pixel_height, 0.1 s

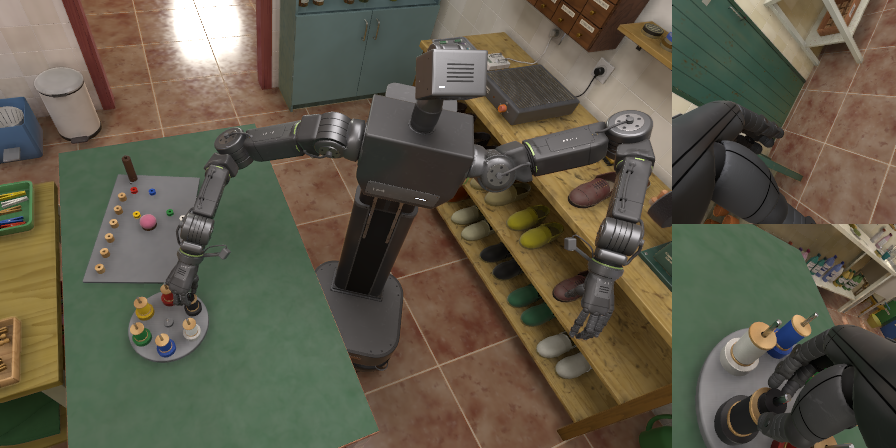R -258 1062 528, 0 100 0, -39 0 -92, 20, tips 13 22 105, 20 55 106, 5 55 105, -8 35 50, -18 34 45. L 640 823 420, 0 100 0, 18 0 98, 81, tips 13 10 103, 18 -89 104, 3 -90 105, -11 -90 102, -24 -88 86. Base. Camera 1156, 10 79 60, 99 -12 0

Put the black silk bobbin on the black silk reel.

R184287128500505500509t500496500i500505500m500505500r500500502l500499502 L571313333500500500500 B500500500
